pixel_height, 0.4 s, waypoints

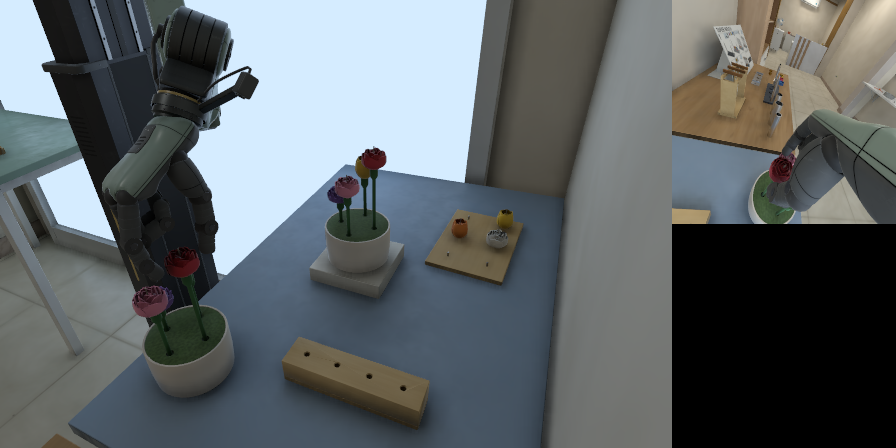R -209 305 430, 17 97 -17, -70 0 -72, 31, tips 19 21 148, 20 91 150, 8 53 81, -13 49 72. Camera 525, -3 53 85, 100 5 0

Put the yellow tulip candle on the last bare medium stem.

R203225253500498500501t500499500i500501500m500500508r500499506
